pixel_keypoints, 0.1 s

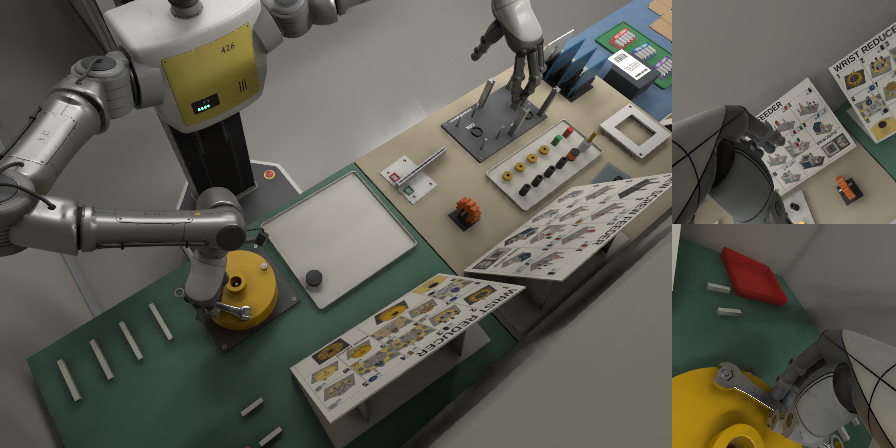R -258 170 959, -13 49 86, -28 82 -51, 9, tips 16 37 134, 25 62 135, 8 62 135, -11 46 60. L 308 -287 865, -4 46 89, -60 -72 35, 104, tips 9 10 133, 25 -112 135, 7 -113 135, -11 -113 131. Base. Camera 1025, 4 -46 -88

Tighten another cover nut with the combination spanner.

R373587499381612497377625501t495516495i499492497m499493497r500499501 L683197500 B500500500
